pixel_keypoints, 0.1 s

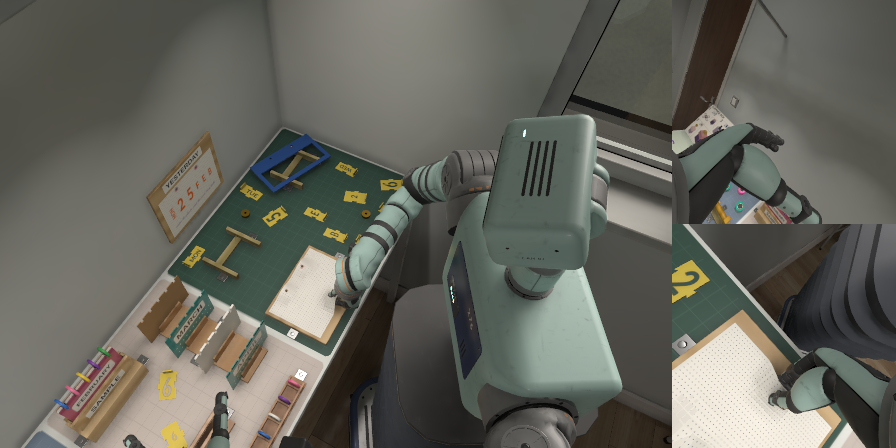R -5 183 1274, -62 12 77, 63 66 41, 0, tips 13 33 105, 20 43 106, 5 43 106. L -169 213 541, -46 -55 70, 88 -39 27, 81, tips 13 10 103, 18 -89 104, 3 -89 105. Base. Camera 1196, 0 -55 -83

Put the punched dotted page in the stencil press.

R529606500t500506498i499497499m500497498 L374904500387761500297830500 B500500500
